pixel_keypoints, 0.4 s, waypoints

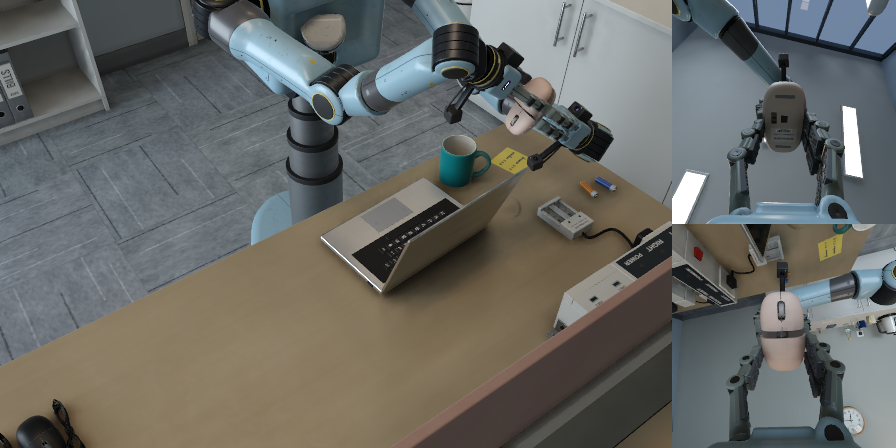R 341 -224 1165, 70 16 69, -42 -69 59, 54. L 357 -207 1194, -70 -18 -69, 42 68 -60, 49. Camera 1022, -2 -71 -70

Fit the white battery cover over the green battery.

R657277502705327503683293501 L728354500708342501687311498
